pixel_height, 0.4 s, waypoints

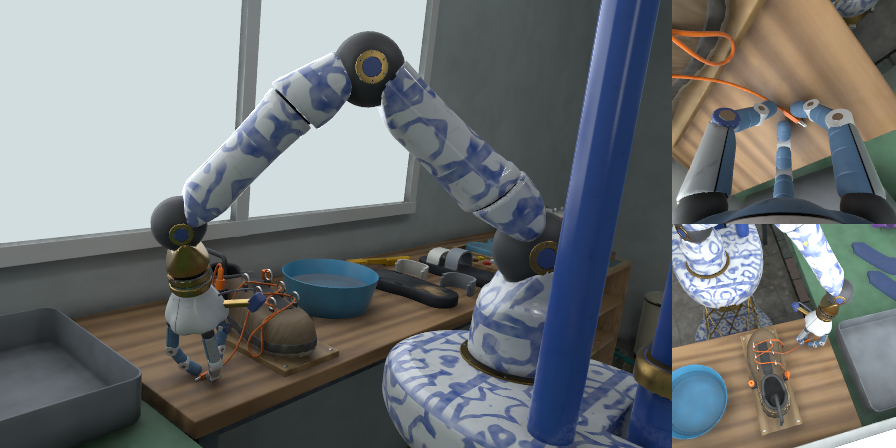R -163 414 823, 14 95 27, -44 30 -84, 19, tips 0 -18 147, 14 9 146, -16 9 146. Base. Camera 431, 2 20 98, 100 -9 0

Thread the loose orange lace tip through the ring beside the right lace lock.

R208368013500499499487t500508500i495496500m506497500 B500500500
